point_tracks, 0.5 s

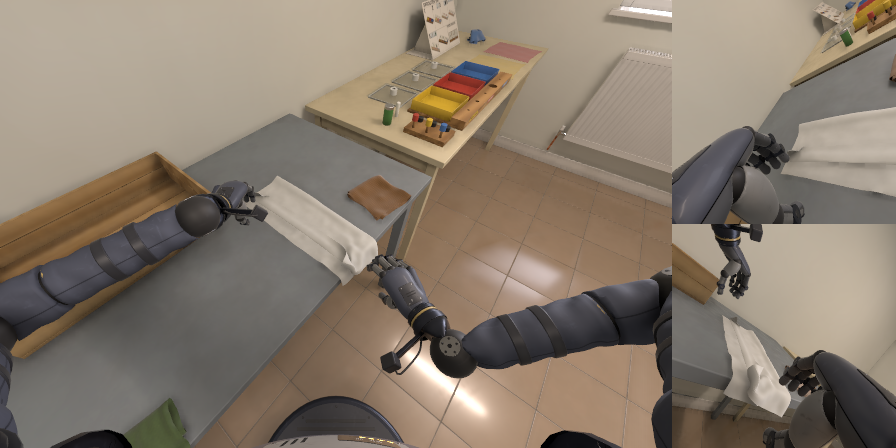R 98 136 620, -25 9 96, -33 -95 0, 54, tips 15 12 124, 21 81 125, 4 81 125, -13 82 122, -27 84 110. L -229 -37 687, 0 37 93, -1 93 -37, 49, tips 15 -15 124, 21 -79 125, 4 -79 125, -13 -79 122, -27 -81 110. Base. Head 0 50. Camera 605, 0 -64 -77
0: (401.8, 288.6, 0.504)
1: (381.8, 295.7, 0.620)
2: (371.5, 265.9, 0.620)
3: (0.015, 0.012, 0.124)
4: (0.021, 0.081, 0.125)
5: (0.004, 0.081, 0.125)
6: (-0.013, 0.082, 0.122)
7: (-0.027, 0.084, 0.110)
10: (230.3, 185.5, 0.576)
11: (245.6, 221.0, 0.674)
12: (249.1, 196.9, 0.700)
13: (0.015, -0.015, 0.124)
14: (0.021, -0.079, 0.125)
15: (0.004, -0.079, 0.125)
16: (-0.013, -0.079, 0.122)
17: (-0.027, -0.081, 0.110)
base: (0.000, 0.000, 0.000)
head: (0.001, 0.873)

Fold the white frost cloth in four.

0: (375.3, 257.8, 0.500)
1: (365.5, 280.9, 0.605)
2: (356.6, 253.6, 0.621)
3: (0.015, 0.017, 0.124)
4: (0.021, 0.078, 0.125)
5: (0.004, 0.078, 0.125)
6: (-0.013, 0.079, 0.122)
7: (-0.027, 0.082, 0.110)
10: (235.2, 168.9, 0.637)
11: (248.1, 204.6, 0.731)
12: (251.6, 187.0, 0.757)
13: (0.015, -0.022, 0.124)
14: (0.021, -0.073, 0.125)
15: (0.004, -0.075, 0.125)
16: (-0.013, -0.074, 0.122)
17: (-0.027, -0.075, 0.110)
